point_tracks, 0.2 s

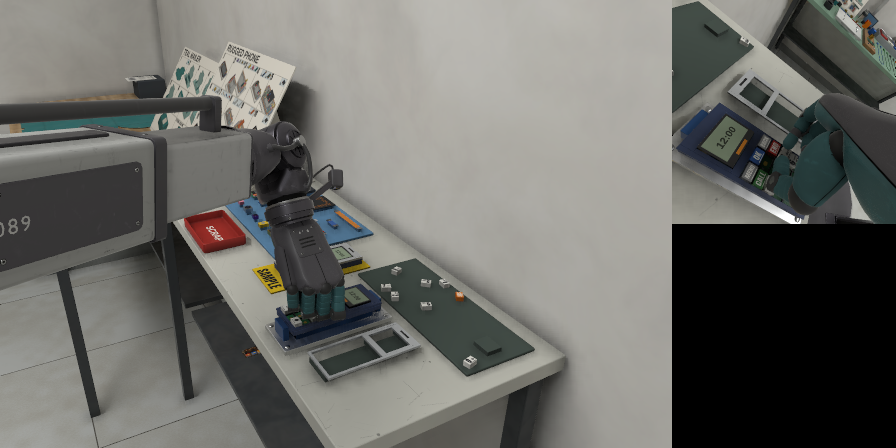R -20 125 776, -1 84 54, 46 48 -75, 0, tips 18 35 105, 19 59 104, 7 34 80, -8 30 72, -17 31 64. Base. Camera 479, 1 -90 -43
0: (319.8, 241.6, 0.711)
1: (317.0, 309.7, 0.783)
2: (323.4, 318.4, 0.768)
3: (0.018, 0.035, 0.105)
4: (0.019, 0.059, 0.104)
5: (0.007, 0.034, 0.080)
6: (-0.008, 0.030, 0.072)
7: (-0.017, 0.031, 0.064)
base: (0.000, 0.000, 0.000)

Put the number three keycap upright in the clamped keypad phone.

0: (320.5, 242.4, 0.713)
1: (317.7, 310.3, 0.784)
2: (324.1, 319.1, 0.769)
3: (0.018, 0.037, 0.103)
4: (0.019, 0.058, 0.104)
6: (-0.009, 0.030, 0.072)
7: (-0.017, 0.031, 0.066)
